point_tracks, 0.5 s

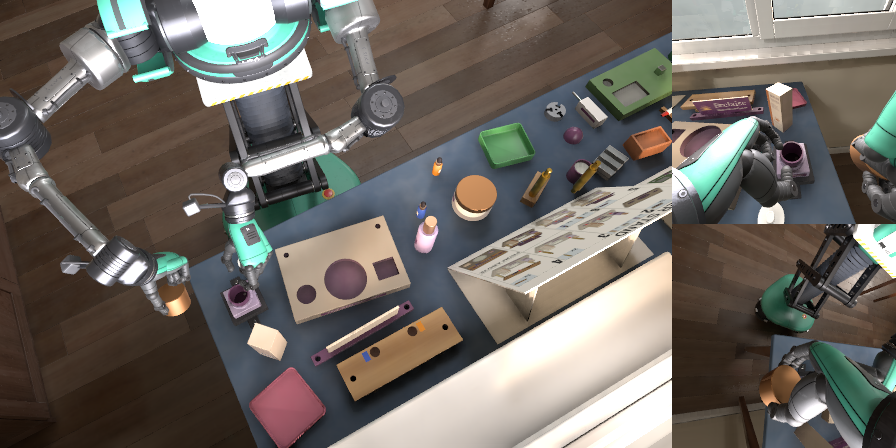R -335 145 952, 11 78 62, 12 -63 77, 51, tips 14 13 124, 24 78 125, 6 80 125, -10 43 56, -22 41 51. L -210 115 992, -36 68 64, -66 -67 34, 15, tips 17 -26 106, 17 -68 108, 6 -43 74, -10 -41 66, -21 -39 60. Base. Camera 1026, -5 -41 -91
0: (148.2, 250.6, 0.878)
1: (162.4, 308.2, 0.925)
2: (176.1, 282.0, 0.980)
3: (0.014, 0.013, 0.124)
4: (0.024, 0.078, 0.125)
5: (0.006, 0.080, 0.125)
6: (-0.010, 0.043, 0.056)
7: (-0.022, 0.041, 0.051)
10: (248.9, 240.1, 0.915)
11: (230.4, 271.6, 0.998)
12: (240.1, 283.2, 0.986)
13: (0.017, -0.026, 0.106)
14: (0.017, -0.068, 0.108)
15: (0.006, -0.043, 0.074)
16: (-0.010, -0.041, 0.066)
17: (-0.021, -0.039, 0.060)
base: (0.000, 0.000, 0.000)

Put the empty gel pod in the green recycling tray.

0: (148.3, 250.7, 0.879)
1: (164.0, 305.2, 0.931)
2: (174.8, 284.6, 0.974)
3: (0.015, 0.034, 0.121)
4: (0.023, 0.069, 0.124)
5: (0.006, 0.068, 0.122)
7: (-0.021, 0.041, 0.052)
10: (252.3, 256.8, 0.901)
11: (231.1, 281.6, 0.989)
12: (238.2, 295.6, 0.976)
